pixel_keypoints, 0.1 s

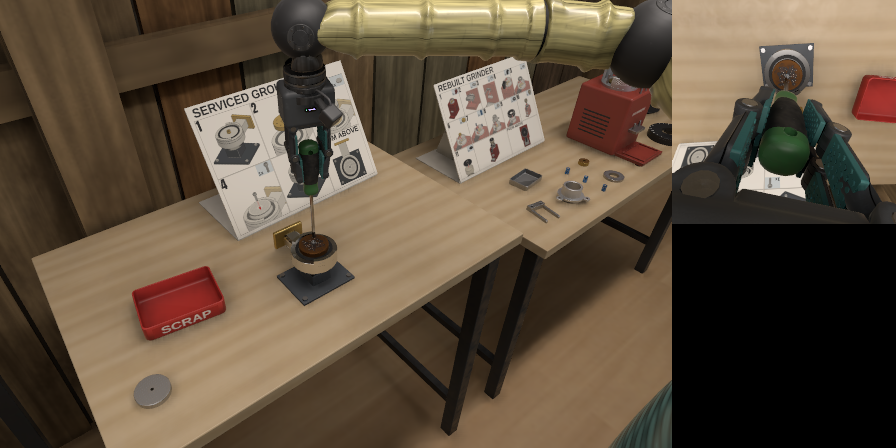R -46 -102 842, 1 75 66, -96 20 -22, 30. Camera 704, -2 -79 -62

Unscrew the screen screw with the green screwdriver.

R467311497484409488461406507
